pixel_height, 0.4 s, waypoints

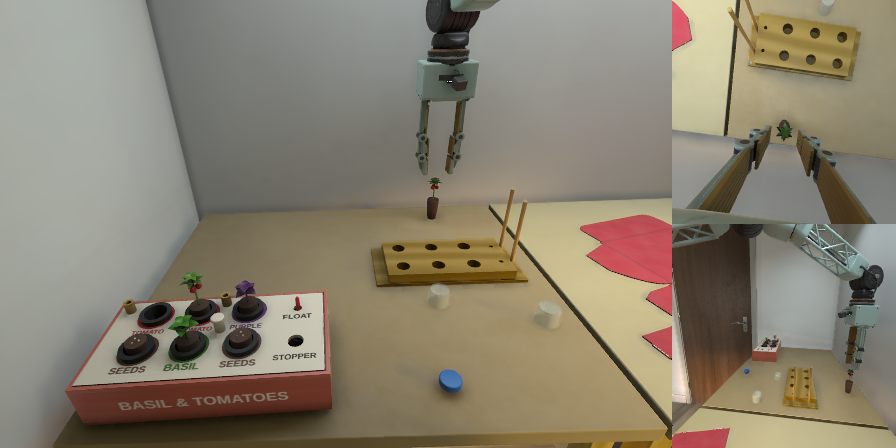R 245 330 899, 0 100 -1, -100 0 -1, 52. Base. Camera 487, -2 48 88, 100 4 0

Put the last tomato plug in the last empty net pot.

R433191077500496500500 B500500500
